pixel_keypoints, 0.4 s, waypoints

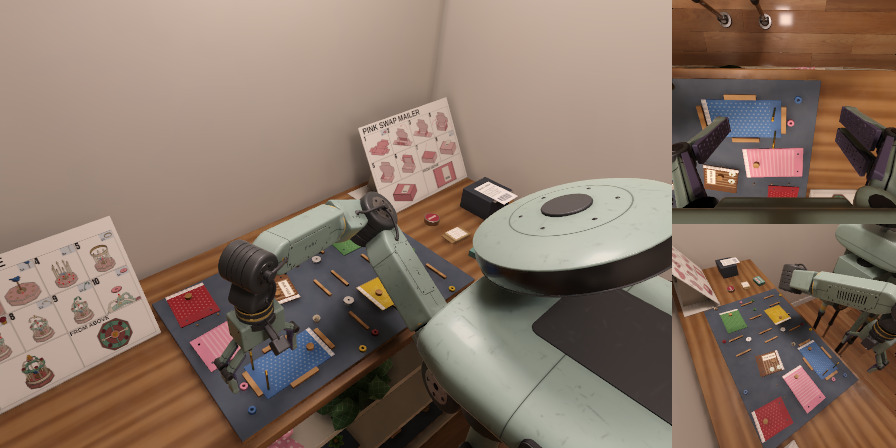R -136 262 845, -1 80 60, -77 38 -52, 120. Base. Camera 1685, 1 -80 -60

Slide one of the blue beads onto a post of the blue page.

R420648507458682507392744505 B500500500
